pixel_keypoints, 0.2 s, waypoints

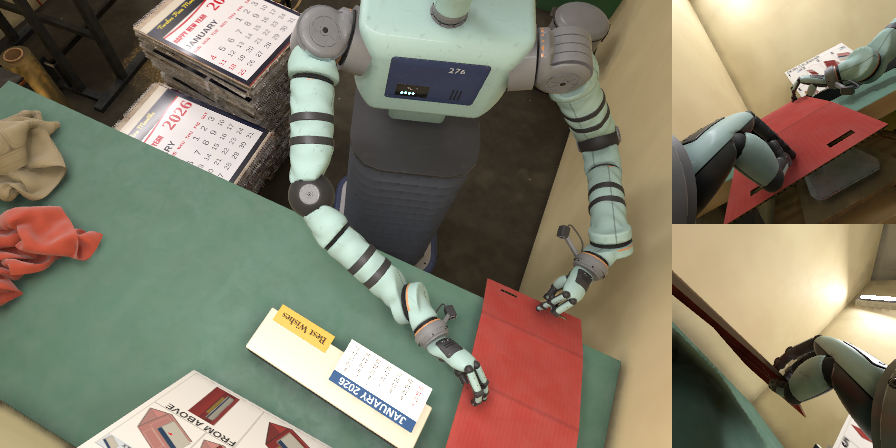R 249 309 789, 35 94 5, 32 -7 -94, 1, tips 15 32 103, 24 45 104, 3 45 102. L 430 176 929, -60 62 51, 29 -42 86, 0, tips 17 -37 68, 15 -39 104, 5 -36 63. Base. Camera 904, 2 -44 -90

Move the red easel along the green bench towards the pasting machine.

R616665499635755498640759504t500523488i493483490m500496498 L753576501702620501703628501t500500500i499499501m500500500 B500500500
